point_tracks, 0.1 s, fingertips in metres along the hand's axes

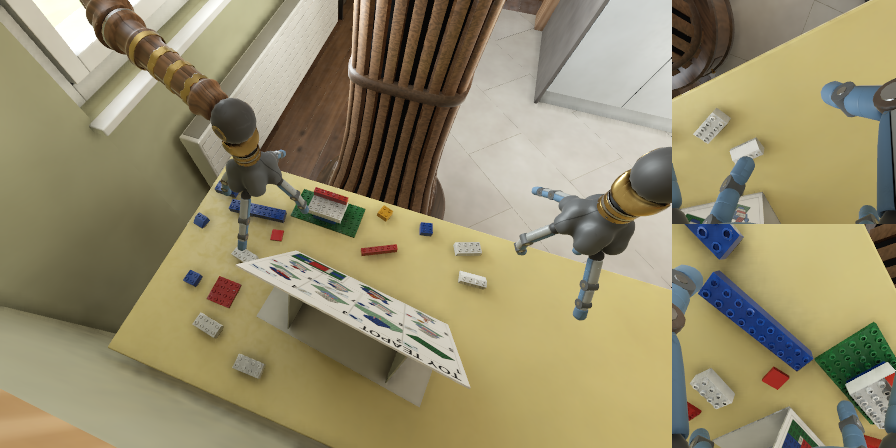R -190 -65 850, 1 45 89, 97 23 -12, 195, tips 0 -110 179, 146 0 157, 0 110 179, -146 0 158. L 485 57 716, 0 46 89, 100 0 0, 106, tips 0 62 179, 146 0 158, 0 -63 179, -146 0 157. Base. Camera 1493, 0 -46 -89
0: (253.2, 171.8, 0.743)
1: (226.5, 190.1, 0.863)
2: (302.3, 207.5, 0.837)
3 thumb: (0.000, -0.110, 0.179)
4 index: (0.146, 0.000, 0.157)
5 middle: (0.000, 0.110, 0.179)
6 ring: (-0.146, 0.000, 0.158)
10: (588.5, 224.4, 0.609)
11: (578.7, 248.4, 0.716)
12: (522.8, 248.6, 0.716)
13 thumb: (0.000, 0.062, 0.179)
14 index: (0.146, 0.000, 0.158)
15 middle: (0.000, -0.063, 0.179)
16 ring: (-0.146, 0.000, 0.157)
base: (0.000, 0.000, 0.000)

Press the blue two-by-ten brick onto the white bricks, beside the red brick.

0: (245.7, 174.8, 0.750)
1: (220.1, 192.8, 0.870)
2: (295.2, 209.8, 0.844)
4 index: (0.145, 0.000, 0.158)
5 middle: (0.000, 0.109, 0.178)
6 ring: (-0.145, 0.000, 0.159)
10: (588.4, 224.4, 0.609)
11: (578.6, 248.4, 0.716)
12: (522.9, 248.6, 0.716)
13 thumb: (0.000, 0.063, 0.179)
16 ring: (-0.147, 0.000, 0.157)
